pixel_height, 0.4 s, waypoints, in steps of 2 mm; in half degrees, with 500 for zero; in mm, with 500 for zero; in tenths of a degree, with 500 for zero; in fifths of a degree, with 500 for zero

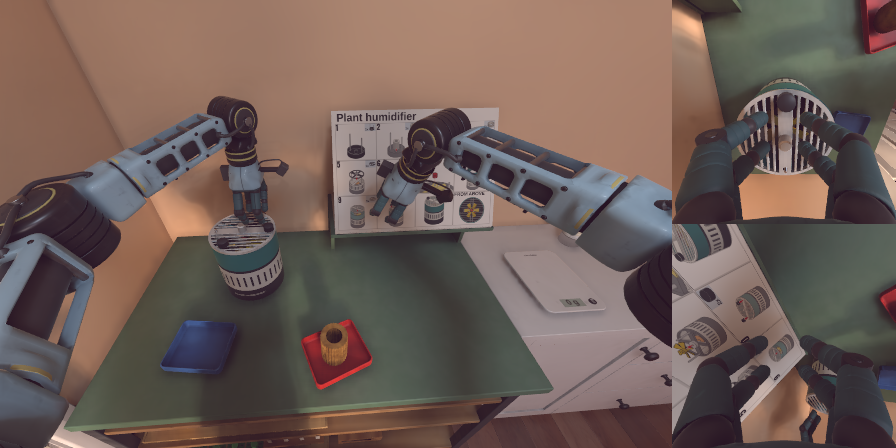R 109 339 484, -20 88 44, -39 34 -86, 32, tips 19 -24 131, 19 24 131, -19 24 131, -19 -24 131. L -192 375 507, 0 100 0, 7 0 -100, 32, tips 18 24 131, 19 -24 131, -19 -24 131, -19 24 131. Base. Head 16 39. Camera 1424, 0 63 78, 100 0 0

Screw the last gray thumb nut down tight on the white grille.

R384205543i500500500m500499500r500500500 L247213525501389500501t500500500m500500500r500499500 B500500500
